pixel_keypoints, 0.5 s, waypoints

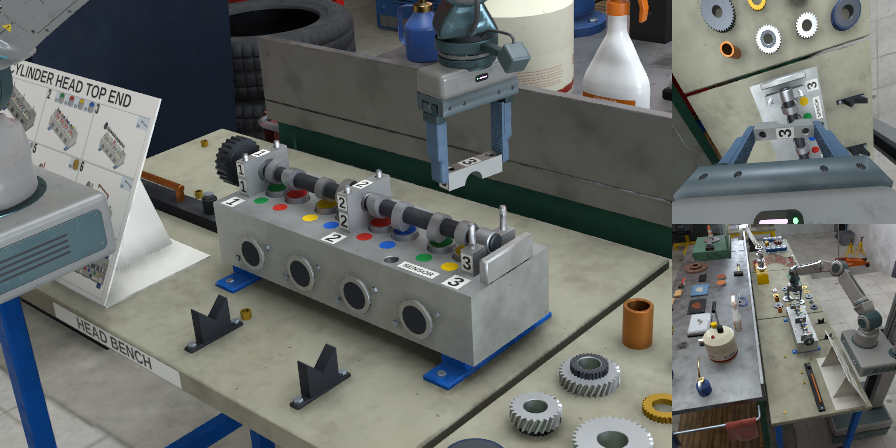R 157 -74 1234, 9 90 43, -83 31 -47, 80. Base. Camera 712, -9 -90 -43

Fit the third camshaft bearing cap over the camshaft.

R646301486673428490623469482 B500500500
